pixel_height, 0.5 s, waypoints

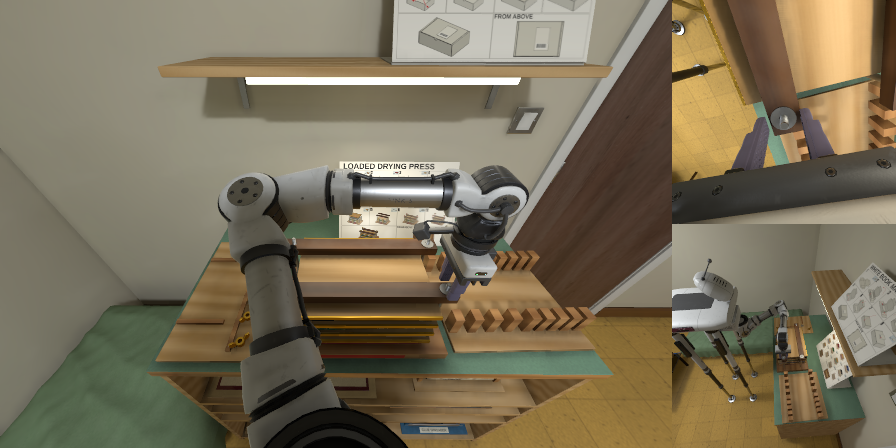R 236 407 300, 1 100 0, 2 0 100, 38. Base. Head 0 39. Camera 613, 0 63 78, 100 0 0

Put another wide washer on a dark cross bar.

R408259247499500500500 B500500500
